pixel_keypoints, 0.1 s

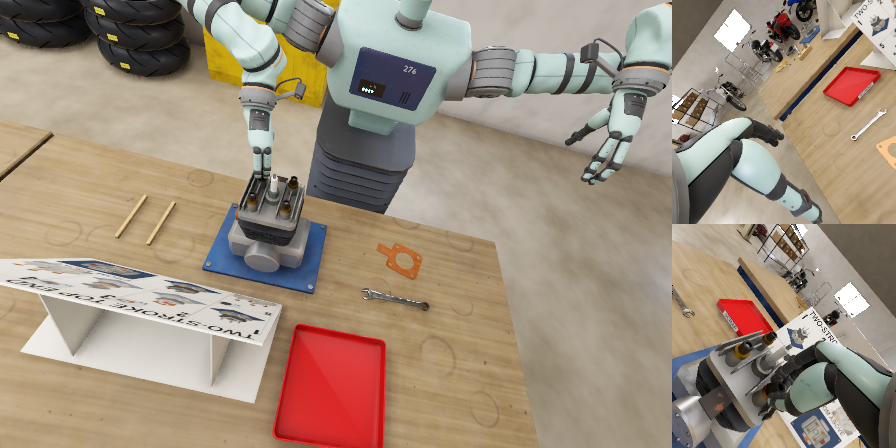R -145 -105 590, -20 66 73, 10 75 -65, 9, tips 12 26 105, 20 48 106, 5 48 105. L 435 -118 535, -20 57 79, 14 -79 60, 81, tips 13 10 103, 18 -89 104, 3 -90 105. Base. Camera 665, 20 -57 -79

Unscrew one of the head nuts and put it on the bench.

R428337498428411504425428497t500498500i500503500m500503500 L810309500732374500751429500 B500500500
